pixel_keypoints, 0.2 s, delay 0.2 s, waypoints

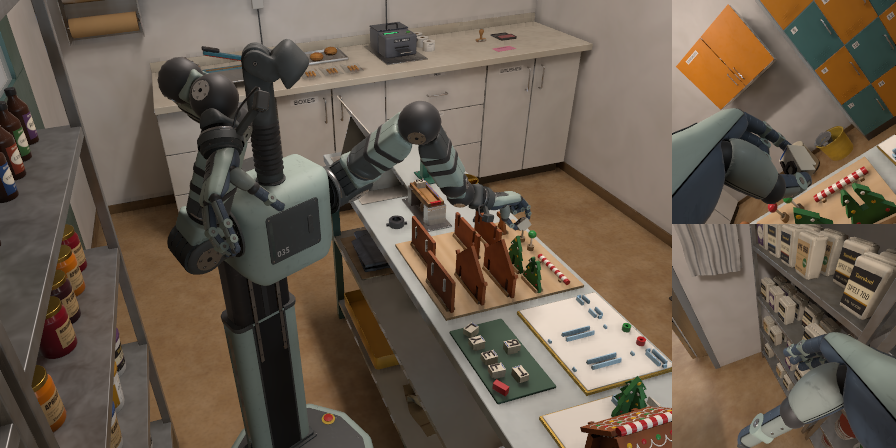R -110 2 815, 65 75 14, -56 59 -58, 81, tips 13 -10 103, 18 89 104, 3 90 105, -11 90 102. L 484 -7 1545, 54 72 44, -78 62 -6, 18, tips 13 -19 104, 13 -60 105, 6 -38 52, -8 -35 47. Base. Camera 1048, -6 -85 -53

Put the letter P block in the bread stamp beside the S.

R361403499 L649422555664472557670464555t501484495i502516496m500501501r500501501 B500500500
